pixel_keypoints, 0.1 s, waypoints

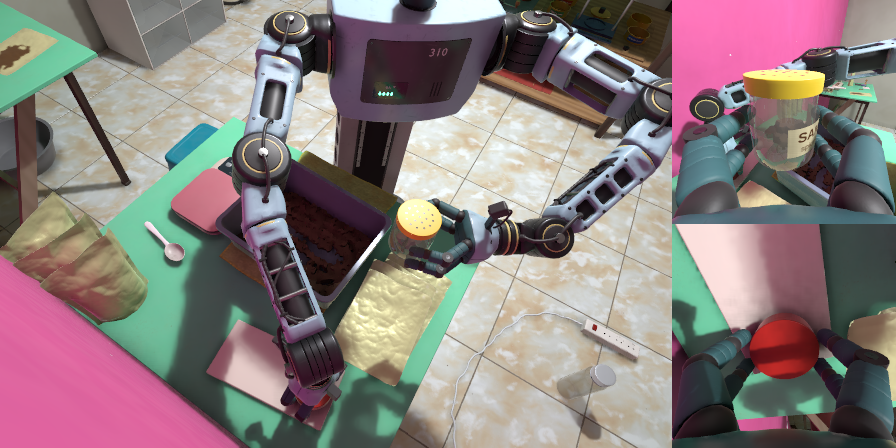R -42 309 745, -5 55 84, 64 -63 45, 68, tips 18 -42 131, 19 42 131, -19 42 131, -19 -42 131. L 123 20 640, -100 -1 -6, -2 -84 54, 56, tips 18 36 131, 19 -37 131, -19 -38 131, -19 37 131. Base. Camera 828, 5 -55 -84

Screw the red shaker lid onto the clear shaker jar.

R478720503465764509489721496t500511499i500482498m500482498r500517498 L646518500572493494577542506t500470491i500546481m500547482r500454481 B500500500
